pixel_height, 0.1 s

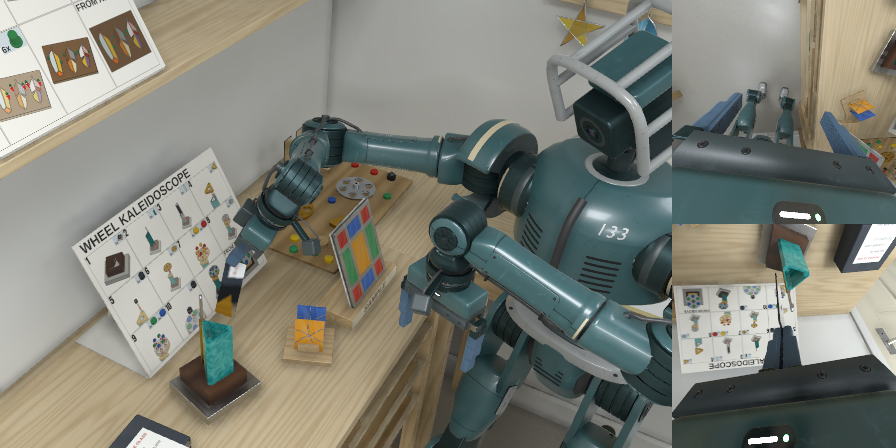R -122 833 1014, -50 86 12, -24 0 -97, 1. L 199 804 809, 0 100 0, -69 0 72, 110. Base. Camera 1145, 4 60 80, 100 -6 0

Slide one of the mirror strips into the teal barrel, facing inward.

R224261311500500500499 L435339341 B500500500
